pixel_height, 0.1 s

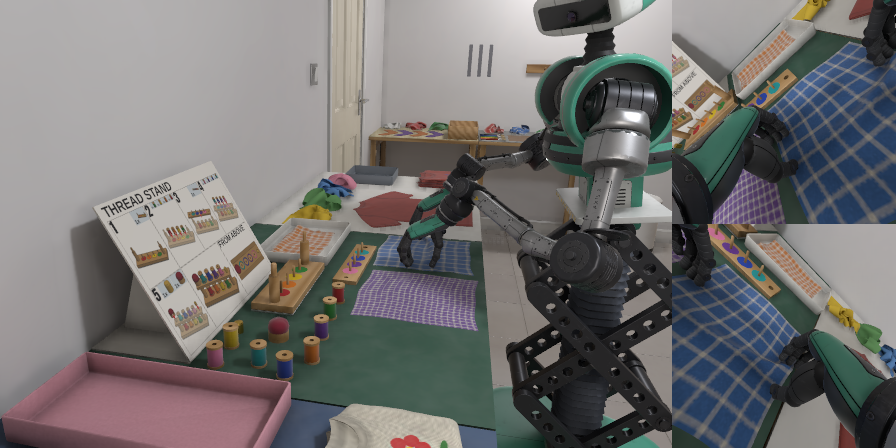R 271 478 1434, 0 100 -4, -100 0 8, 40, tips 15 19 125, 21 74 125, 4 74 125, -13 74 122, -27 77 109. L 216 479 1233, 1 100 5, 93 1 -36, 40, tips 15 -19 124, 21 -74 126, 4 -74 125, -12 -75 121, -27 -77 109. Base. Camera 496, 0 30 95, 100 -1 0

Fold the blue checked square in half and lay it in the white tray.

R429235015499500501499t500500500i500500499m500500500r500500500l500500500 L420261014500500500501t500500500i500499500m500500500r499500500l500500500 B500500500
